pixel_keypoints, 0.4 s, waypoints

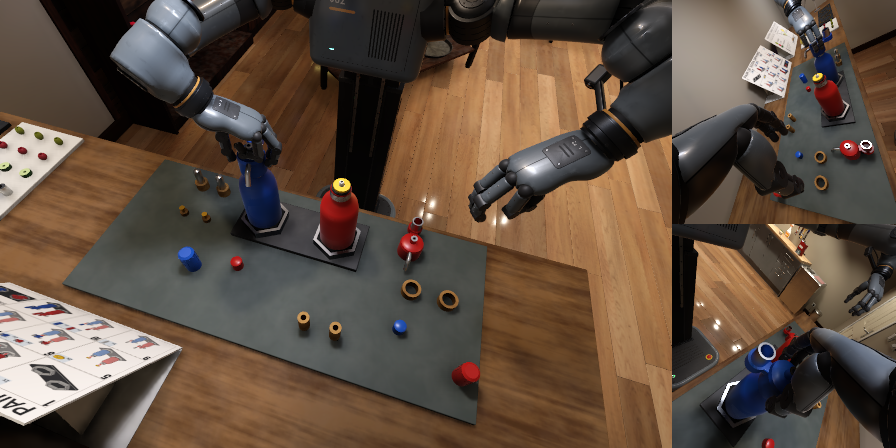R -162 -130 638, -3 55 83, 100 3 2, 54, tips 17 10 124, 27 80 125, 6 80 125, -13 41 67. L 254 -31 508, -4 56 83, 97 -18 17, 68, tips 16 -4 123, 27 -89 124, 6 -89 125, -13 -41 66. Base. Camera 704, 4 -55 -83

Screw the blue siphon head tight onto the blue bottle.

R401316499401395500428397499t502528495i499483498m500484496r500500497 L711379500692460501639476499t500500500i500500500m500500500r500500500 B500500500
